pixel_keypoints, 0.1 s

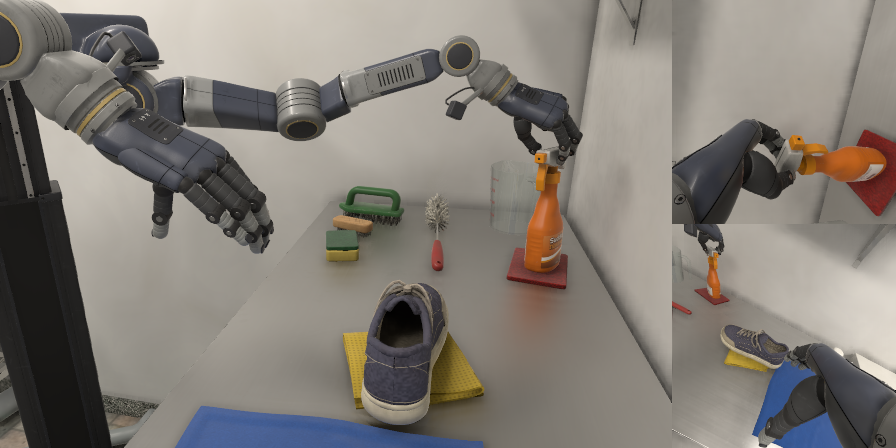R -131 5 522, 13 83 54, 97 0 -23, 96, tips 15 -13 123, 21 105 124, 4 106 126, -13 107 122, -28 104 102. L 377 -121 875, 46 69 56, -71 -9 70, 18, tips 15 -32 124, 23 -64 125, 5 -65 125, -10 -43 56, -22 -42 51. Camera 1307, -1 -94 -34

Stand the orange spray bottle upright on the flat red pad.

R341344501t500500501i500500500m500500500r500500500l499500499 L696314501706398495719398507t503463482i497520492m500518491r500501500l500500500
